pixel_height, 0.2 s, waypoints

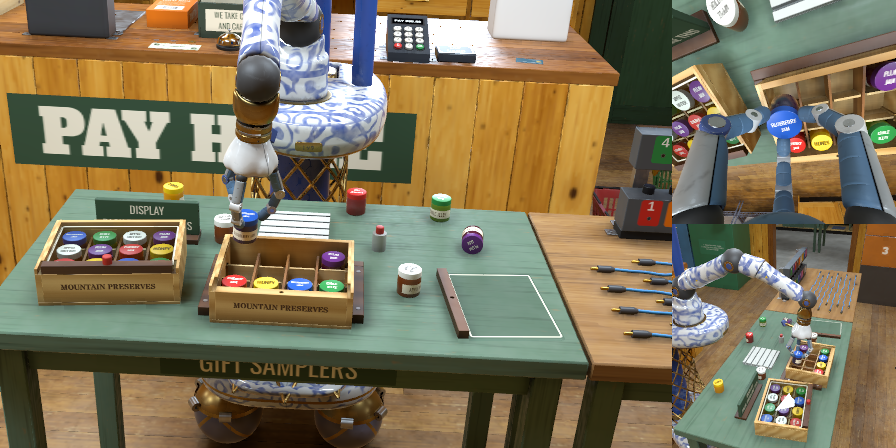R -129 624 1338, -8 99 10, 69 13 -71, 38, tips 0 -26 146, 23 13 146, -24 13 146. Base. Camera 760, 2 43 90, 100 -4 0

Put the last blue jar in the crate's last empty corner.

R244216127498500501485t500509497i490494496m510493496 B500500500
